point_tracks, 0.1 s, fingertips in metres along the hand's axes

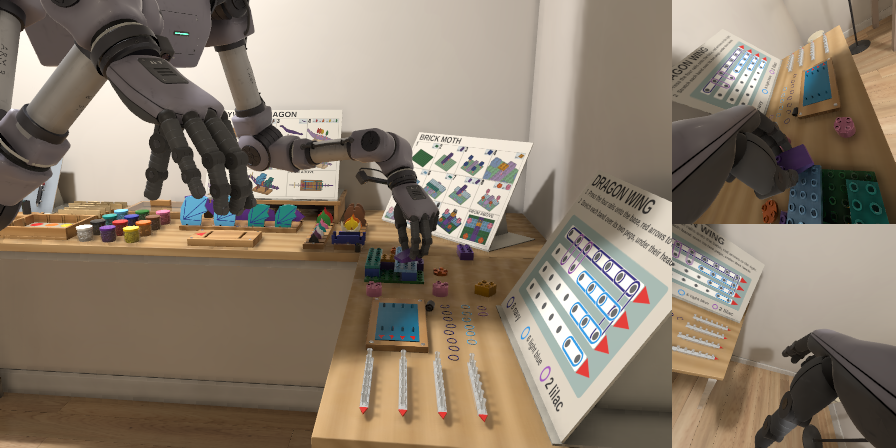R -143 -31 559, 1 97 24, 88 11 -46, 96, tips 15 -12 123, 26 105 124, 5 106 125, -16 106 122, -40 102 103. L 158 55 1164, 3 97 26, -41 -23 88, 25, tips 15 -26 124, 22 -66 126, 5 -67 125, -12 -43 56, -28 -39 51. Base. Camera 414, -1 -97 -25
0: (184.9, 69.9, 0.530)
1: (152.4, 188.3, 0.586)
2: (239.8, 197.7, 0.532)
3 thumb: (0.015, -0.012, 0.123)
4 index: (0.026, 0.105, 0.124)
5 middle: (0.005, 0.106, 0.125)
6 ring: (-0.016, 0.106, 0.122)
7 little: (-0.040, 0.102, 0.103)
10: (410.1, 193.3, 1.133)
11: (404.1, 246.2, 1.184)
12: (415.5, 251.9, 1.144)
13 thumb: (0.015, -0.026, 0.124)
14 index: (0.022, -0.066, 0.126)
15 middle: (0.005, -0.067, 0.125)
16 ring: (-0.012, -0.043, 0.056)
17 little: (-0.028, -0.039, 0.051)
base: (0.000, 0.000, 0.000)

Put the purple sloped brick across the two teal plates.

0: (184.9, 69.9, 0.530)
1: (152.3, 188.4, 0.586)
2: (239.7, 197.7, 0.532)
10: (399.3, 190.0, 1.158)
11: (396.3, 242.6, 1.204)
12: (401.4, 246.6, 1.175)
13 thumb: (0.020, -0.065, 0.107)
14 index: (0.020, -0.045, 0.118)
15 middle: (0.005, -0.048, 0.117)
17 little: (-0.027, -0.039, 0.051)
